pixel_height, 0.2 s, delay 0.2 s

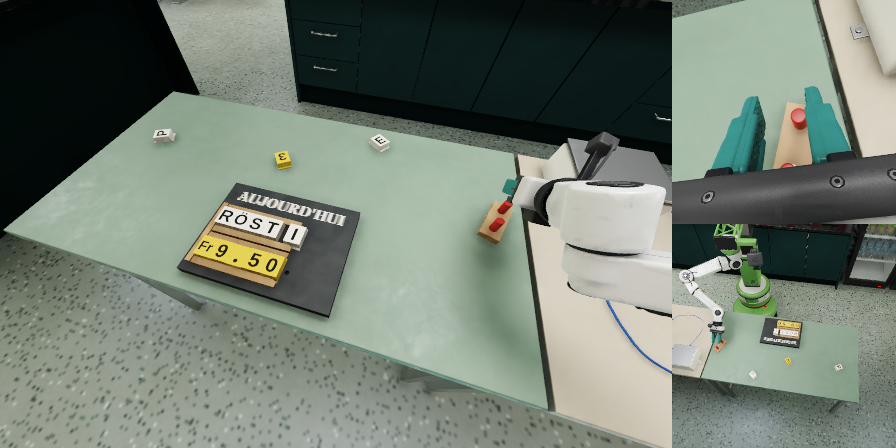R 374 379 335, 25 64 73, 95 0 -32, 36. Base. Head 10 56. Camera 484, 0 83 55, 100 0 0

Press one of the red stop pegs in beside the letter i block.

R519195081500505499500 B500500500
